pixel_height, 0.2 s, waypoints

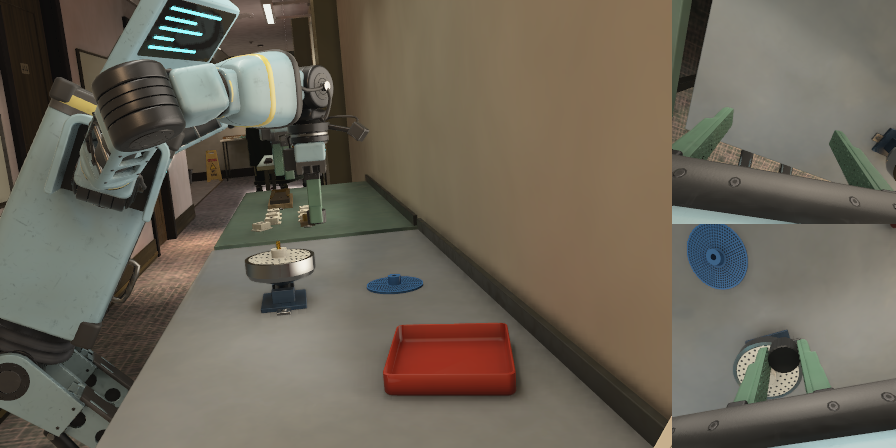R -49 169 1069, -1 100 0, 1 0 -100, 31. L -131 129 1469, 0 100 0, 27 0 -96, 110. Base. Camera 333, -2 17 98, 100 9 0

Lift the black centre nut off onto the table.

R337230135500526500471 L283171204 B500500500
